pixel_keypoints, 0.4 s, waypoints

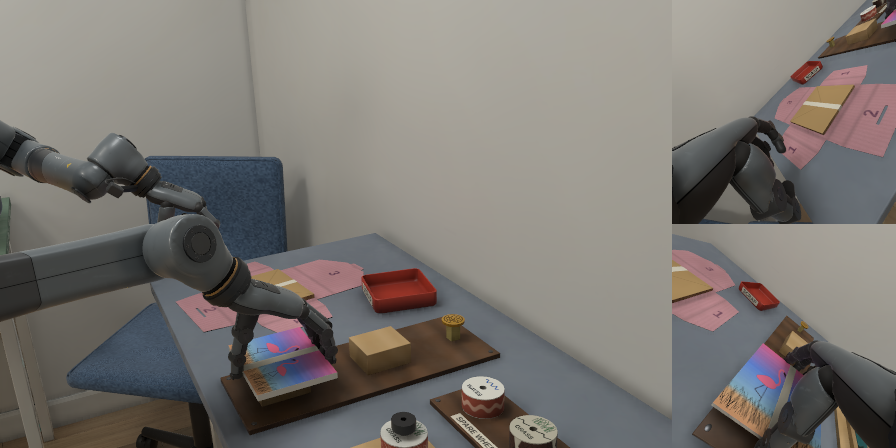R -75 182 921, 8 94 34, 91 -21 36, 96, tips 18 -14 121, 29 107 122, 6 106 124, -18 106 120. L -280 41 1325, 14 93 34, -98 18 -7, 24, tips 17 -18 108, 26 -74 109, 6 -44 75, -13 -40 67. Base. Camera 511, -6 -94 -33

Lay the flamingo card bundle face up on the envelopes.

R429519562403649562474619557t498513503i500491503m500493501r500495501 L343443501344533500369526501t500500500i500498499m500500501r500501501 B500500500
